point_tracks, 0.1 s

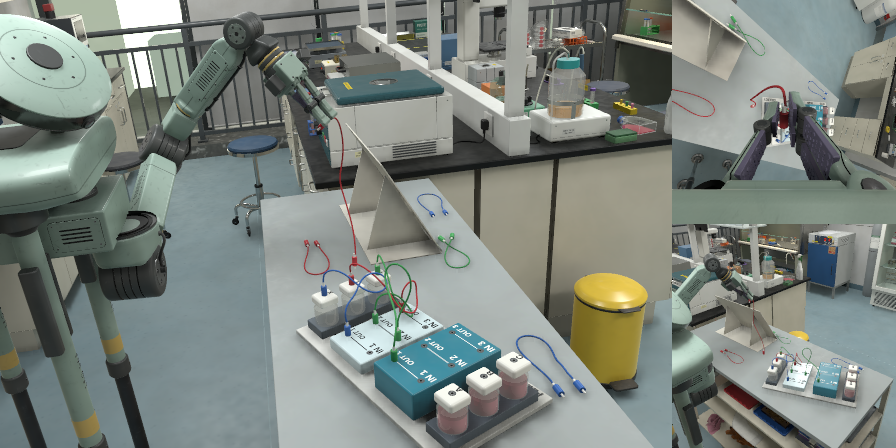R -27 -233 1344, 68 72 15, 43 -23 -87, 11. Base. Camera 750, -8 -91 -41
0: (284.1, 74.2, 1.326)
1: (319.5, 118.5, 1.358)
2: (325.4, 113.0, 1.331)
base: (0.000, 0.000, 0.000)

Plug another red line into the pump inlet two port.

0: (305.5, 75.3, 1.306)
1: (341.1, 120.5, 1.331)
2: (346.8, 114.9, 1.306)
